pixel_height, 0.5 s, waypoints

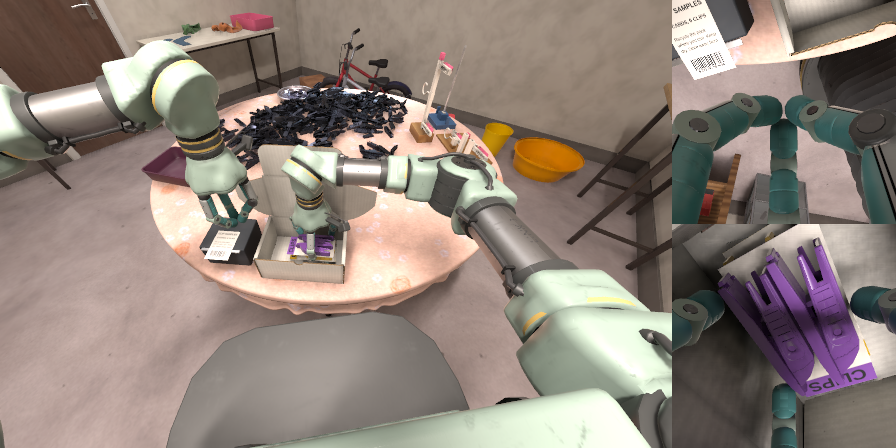R -56 515 404, 0 100 7, -89 4 -46, 83, tips 0 -48 146, 45 26 146, -42 24 146. L -199 350 330, 0 100 0, 99 0 14, 4, tips 0 10 147, 8 -5 146, -9 -5 146. Base. Head -8 48. Camera 578, 0 75 66, 100 0 0

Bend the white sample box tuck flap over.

R341210194494492563499t500500500i497499500m500500500 L235216227500500500499t500500499i500500500m500500500 B500500500
